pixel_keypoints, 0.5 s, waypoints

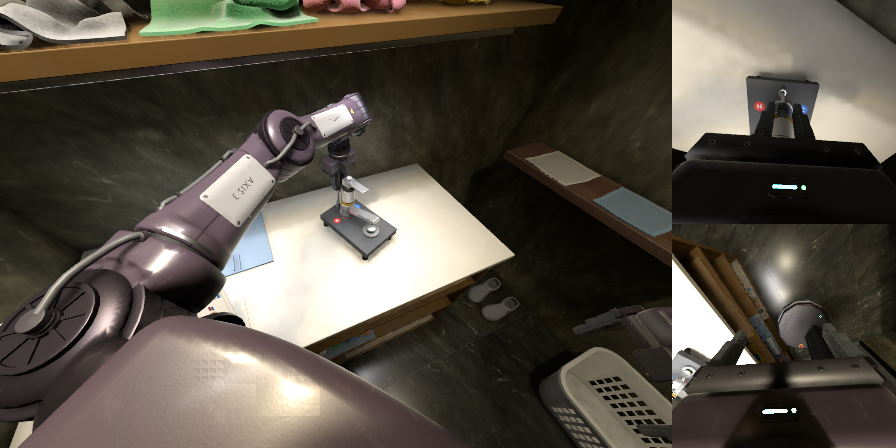R 408 218 326, 0 64 77, 3 77 -64, 110. L 10 -139 793, 0 64 77, 73 -52 43, 25. Base. Camera 685, 0 -64 -77

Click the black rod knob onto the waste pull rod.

R873701499 L498387478506426491490440471 B500500500
